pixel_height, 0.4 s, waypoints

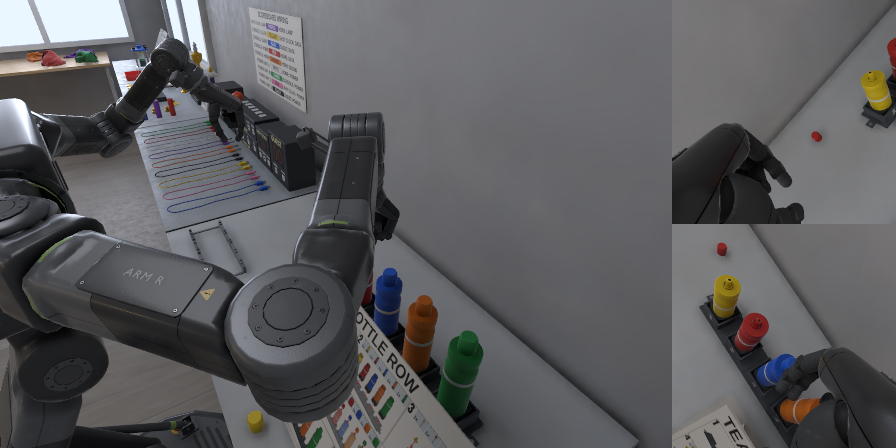R 26 409 537, -25 94 -23, 56 33 76, 54, tips 15 12 124, 24 81 125, 6 81 125, -10 40 66, -21 39 59. L -278 361 953, 0 100 0, -97 0 -23, 8, tips 15 -30 125, 15 -63 126, 6 -43 75, -10 -40 66, -22 -39 59. Base. Camera 732, -1 56 83, 100 1 0

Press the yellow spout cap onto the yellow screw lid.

R303266324503432517499t500500500i500500500r500500500l500500499 L231136371501500500500t500500500i502501500m500500499r500500500l500500500 B500500500
